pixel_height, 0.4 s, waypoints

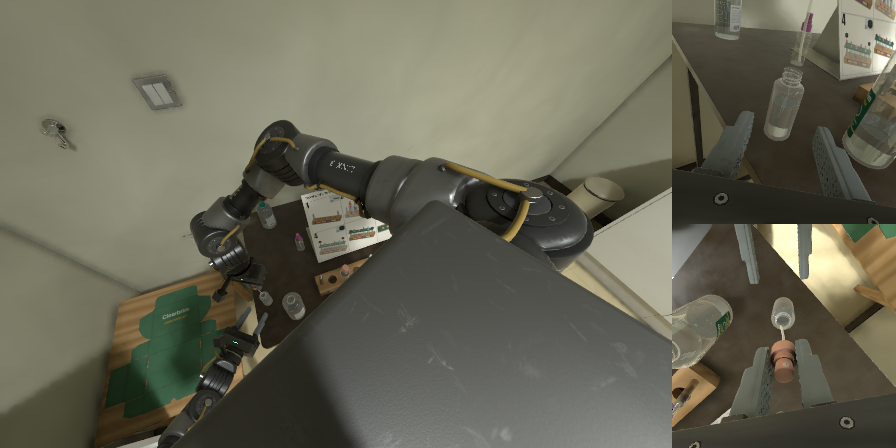R -258 692 256, 0 100 0, -99 0 17, 22. L -275 811 197, 30 22 93, 95 0 -30, 53. Base. Head -44 54. Camera 864, 0 81 58, 100 0 0

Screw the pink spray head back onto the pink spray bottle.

R254284173500500500491 L261304045500500500500 B500500500 E501500
